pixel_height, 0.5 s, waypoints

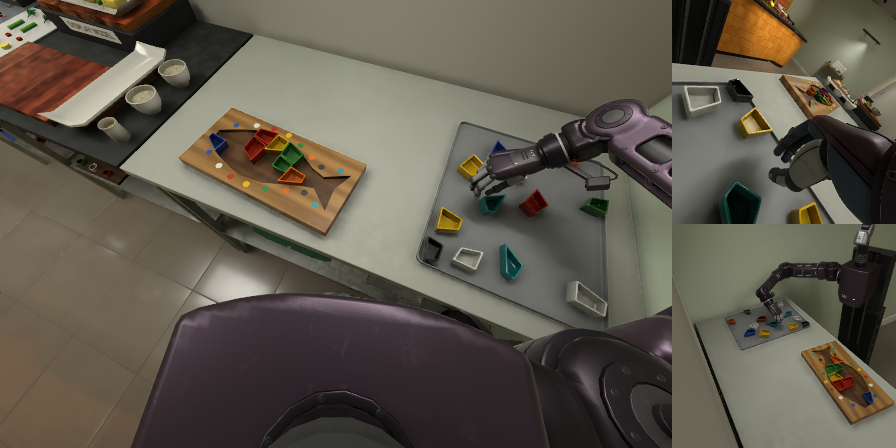R 333 432 277, -6 100 -2, -100 -6 6, 14, tips 13 26 104, 20 52 105, 6 52 105, -8 34 55, -18 33 50. Base. Camera 503, 0 91 41, 100 0 0

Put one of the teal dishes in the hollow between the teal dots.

R491197051503496500499t500500500m500500500r500500499l500500500 B500500500
